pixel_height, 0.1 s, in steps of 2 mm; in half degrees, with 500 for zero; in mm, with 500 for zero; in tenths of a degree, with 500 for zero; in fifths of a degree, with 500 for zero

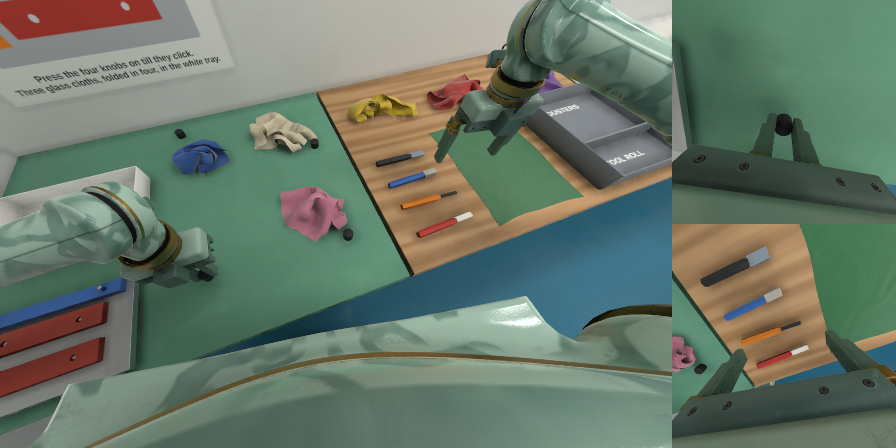R 273 341 350, 0 100 0, 98 0 17, 110. L -257 430 120, 1 100 0, 94 -1 34, 22. Base. Head -10 62. Camera 1282, 0 88 47, 100 0 0

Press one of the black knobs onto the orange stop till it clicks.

R466151471500500500500 L177265436500500500478 B500500500
